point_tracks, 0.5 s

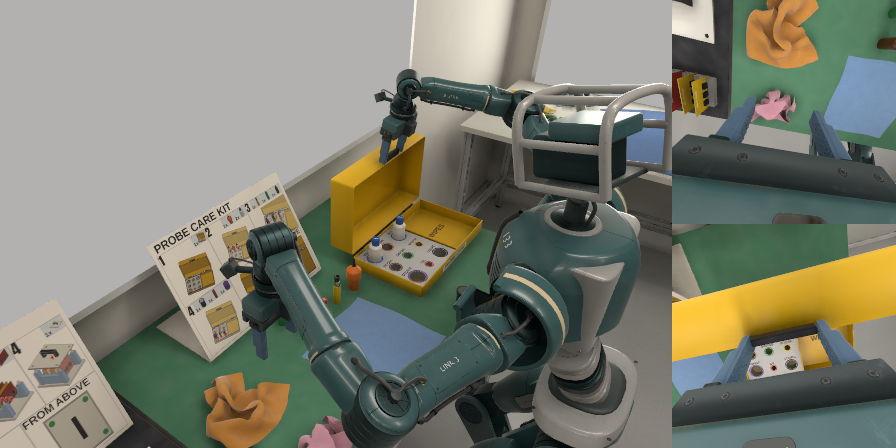R 155 -199 1504, -14 75 65, 59 -47 66, 80. L -105 204 962, -2 83 56, 59 -44 68, 69. Base. Camera 1753, 0 -83 -56
0: (400.1, 114.0, 1.426)
1: (381.2, 158.7, 1.471)
2: (399.8, 145.1, 1.537)
10: (272.8, 285.9, 0.894)
11: (292.2, 323.0, 0.992)
12: (259.0, 352.5, 0.931)
base: (0.000, 0.000, 0.000)

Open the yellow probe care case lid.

0: (391.2, 112.1, 1.442)
1: (373.2, 156.1, 1.489)
2: (391.5, 142.9, 1.553)
10: (272.9, 285.6, 0.895)
11: (292.3, 322.7, 0.992)
12: (259.1, 352.2, 0.931)
